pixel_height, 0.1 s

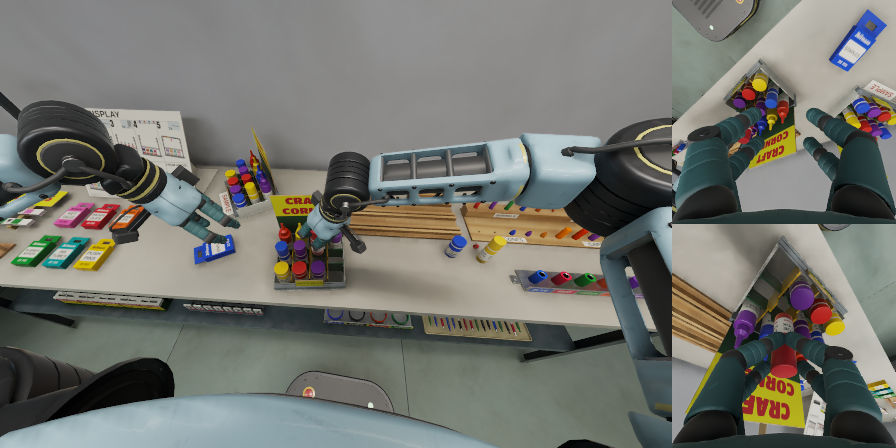R -35 427 307, -24 94 25, -73 -1 -68, 0, tips 19 -6 130, 19 8 130, -19 21 131, -19 -22 131. L -229 340 273, 25 93 26, -76 2 65, 45, tips 18 31 131, 19 -31 131, -19 -31 131, -19 31 131. Base. Camera 596, 0 78 62, 100 0 0

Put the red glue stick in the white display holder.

R321246120500500500500t500502499i500496498m500494498r500506498 L217222256500500500499t500501500i500500500r500500500
